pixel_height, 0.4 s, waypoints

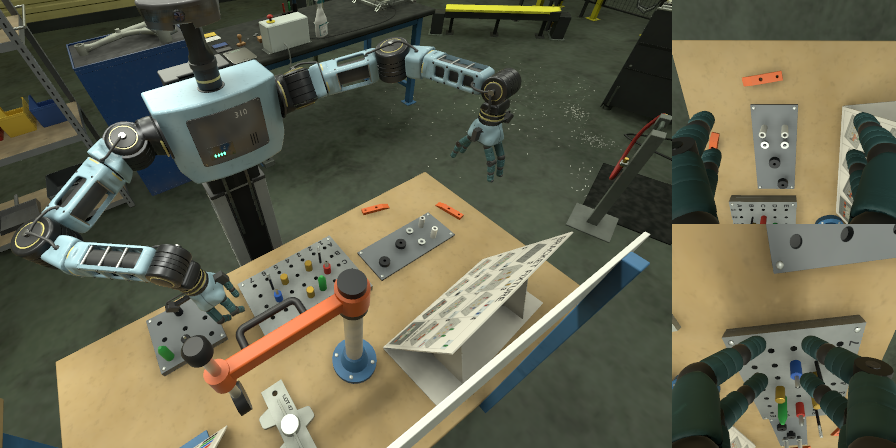R -295 733 405, 24 96 14, -45 -1 89, 29, tips 19 -22 131, 19 22 131, -19 22 131, -19 -23 131. L 363 611 763, 0 100 0, 54 0 -84, 112, tips 19 66 131, 19 -66 131, -19 -66 131, -19 66 131. Base. Camera 862, -4 74 67, 100 5 0

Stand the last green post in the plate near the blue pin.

R165334117503488492499i500500500m500500500r500500500 L475162251500500500500 B500500500
